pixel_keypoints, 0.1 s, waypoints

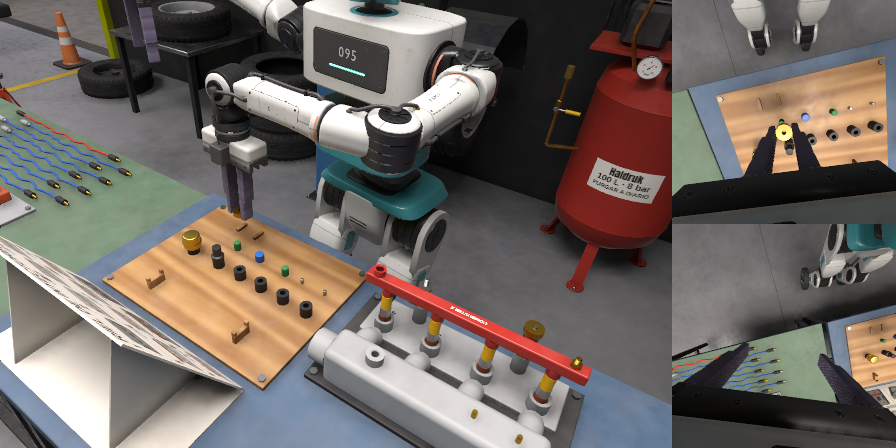R -454 -418 1112, -3 81 59, 54 51 -67, 128. L -195 -30 948, -5 80 59, 78 40 -48, 28. Base. Camera 651, 4 -80 -60

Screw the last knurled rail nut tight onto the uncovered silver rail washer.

R299156500302226500319250501 L411400481419482491412476475 B500500500
